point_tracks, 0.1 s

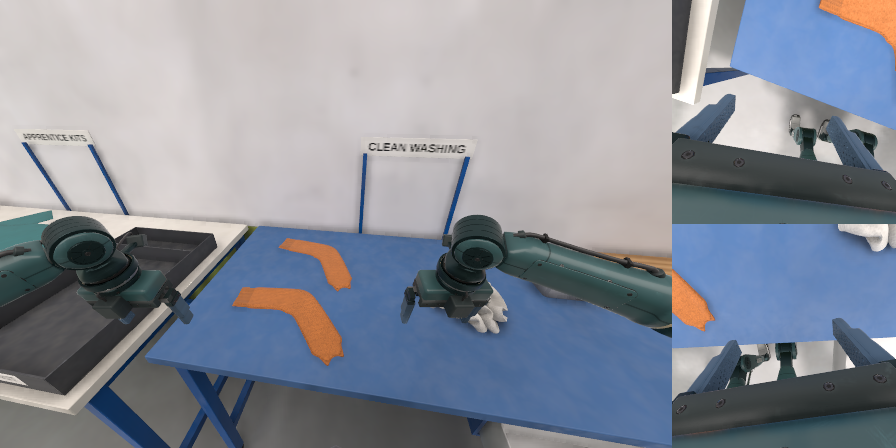R 199 185 451, 0 77 64, 100 0 1, 110. L -359 185 449, 0 77 64, 100 0 0, 110. Base. Head 0 30. Camera 1373, 0 -87 -50
0: (454.1, 278.8, 0.374)
1: (401.4, 315.1, 0.451)
2: (465.7, 314.7, 0.452)
10: (118.4, 279.4, 0.372)
11: (188.0, 315.7, 0.448)
12: (123.3, 315.5, 0.449)
base: (0.000, 0.000, 0.000)
head: (0.000, 0.525)

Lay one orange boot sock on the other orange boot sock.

0: (454.0, 278.9, 0.374)
1: (401.3, 315.3, 0.450)
2: (465.6, 314.9, 0.451)
10: (118.0, 279.6, 0.371)
11: (187.8, 315.8, 0.448)
12: (123.0, 315.6, 0.449)
base: (0.056, -0.007, -0.045)
head: (-0.001, 0.528)
